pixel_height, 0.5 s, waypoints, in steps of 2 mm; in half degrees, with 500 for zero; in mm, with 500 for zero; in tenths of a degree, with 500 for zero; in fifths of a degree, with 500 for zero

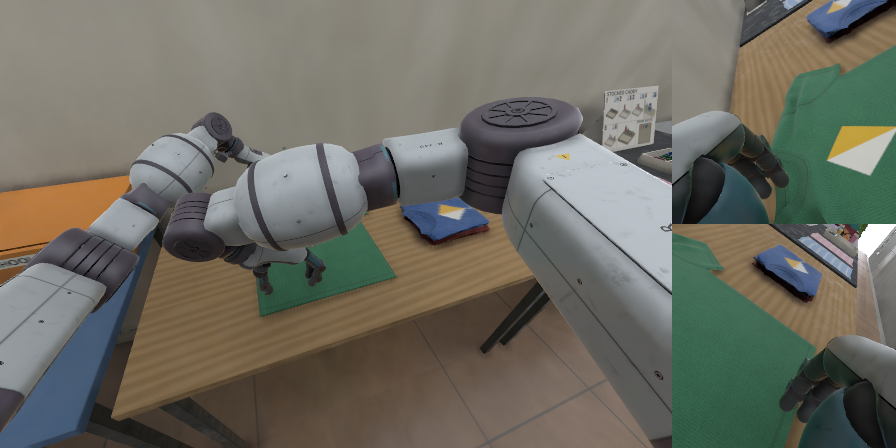R -108 466 346, 1 100 0, 93 -1 37, 76, tips 22 9 153, 30 106 154, 6 106 154. L -232 461 729, 2 100 1, -89 2 -45, 76, tips 21 -10 153, 30 -106 155, 6 -106 155. Base. Head 8 40. Camera 1337, 0 64 77, 100 0 0

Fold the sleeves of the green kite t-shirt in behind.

R291289415500500501501t500500500i500500500 L272202417500500501501t500500500i500500500m500500500 B500500500
